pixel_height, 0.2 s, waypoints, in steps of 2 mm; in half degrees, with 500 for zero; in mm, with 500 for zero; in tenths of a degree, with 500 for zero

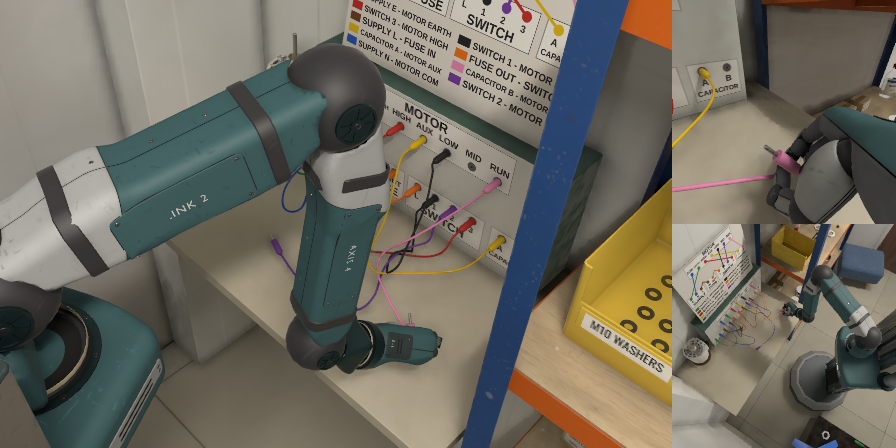R 125 890 671, 14 77 62, 98 0 -21, 0, tips 18 39 106, 19 50 107, 6 44 64. Base. Camera 1717, 1 70 72, 100 -1 0

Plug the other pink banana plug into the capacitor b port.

R383333414495490502500t501504498i501496498m500500501 B500500500
